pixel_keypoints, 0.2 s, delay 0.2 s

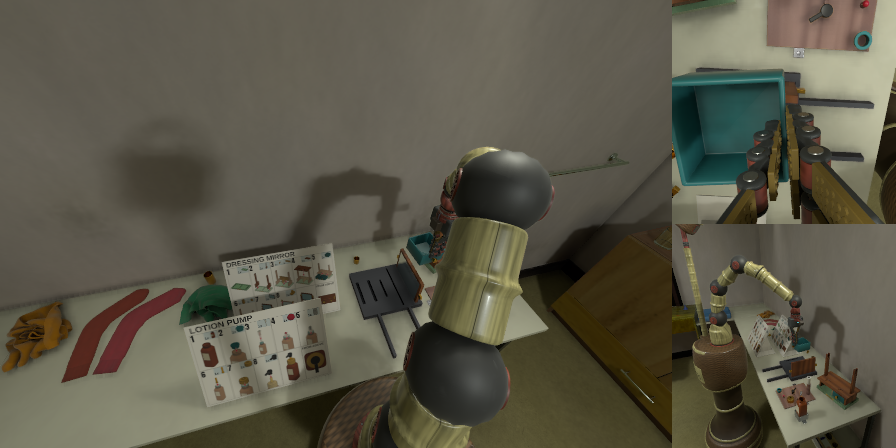R 346 96 914, 1 73 68, 33 64 -69, 4. Base. Head -33 43. Camera 1016, 0 -73 -68

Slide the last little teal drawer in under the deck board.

R629498528617532522620535530 B500500500
